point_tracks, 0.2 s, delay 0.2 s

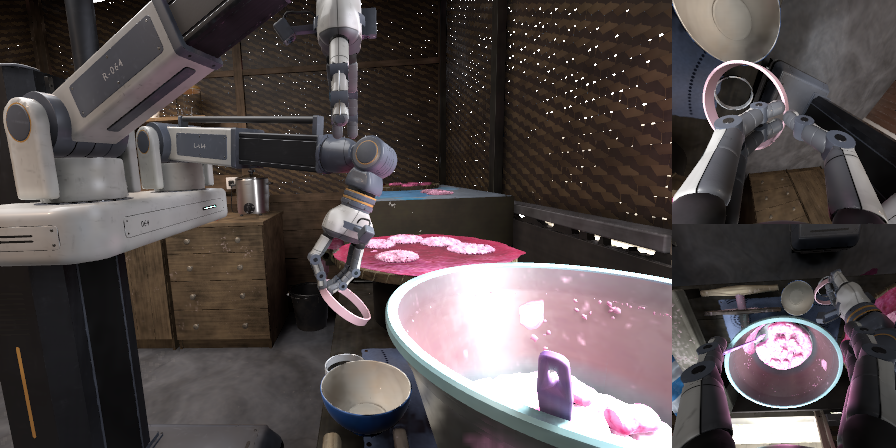R 9 -134 453, 4 99 15, 6 -15 99, 126, tips 0 -75 146, 12 74 147, -12 74 147. L -17 109 639, -35 93 8, -88 -30 -36, 0, tips 0 8 144, 12 -7 146, -12 -8 146. Camera 1036, -4 -99 -15
0: (338.3, 22.1, 0.435)
1: (339.2, 111.2, 0.381)
2: (344.0, 127.4, 0.525)
3: (0.000, -0.075, 0.146)
4: (0.012, 0.074, 0.147)
5: (-0.012, 0.074, 0.147)
10: (349.0, 221.5, 0.629)
11: (321.0, 280.8, 0.635)
12: (330.6, 283.4, 0.643)
13: (0.000, 0.008, 0.144)
14: (0.012, -0.007, 0.146)
15: (-0.012, -0.008, 0.146)

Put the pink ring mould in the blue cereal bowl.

0: (338.1, 22.1, 0.435)
1: (339.1, 111.2, 0.381)
2: (343.9, 127.4, 0.525)
10: (347.4, 246.0, 0.607)
11: (324.4, 311.7, 0.599)
12: (335.5, 314.4, 0.601)
13: (0.000, -0.019, 0.127)
14: (0.012, 0.014, 0.134)
15: (-0.012, 0.014, 0.134)
